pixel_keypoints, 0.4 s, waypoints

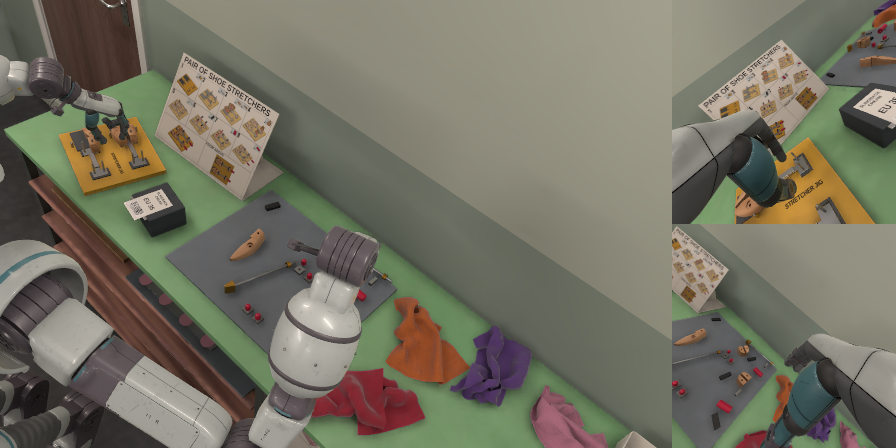R 26 118 1177, -13 66 74, 46 -62 63, 119, tips 21 -14 152, 30 130 154, 6 130 155. L -670 -262 1697, -7 65 76, -90 29 -33, 18, tips 22 -31 153, 23 -85 155, 9 -55 93. Base. Camera 1303, 13 -66 -74

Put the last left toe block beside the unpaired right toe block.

R520528501496618501526549501 L267320501271370502281367500t500501500i500500500m500500500 B489460500
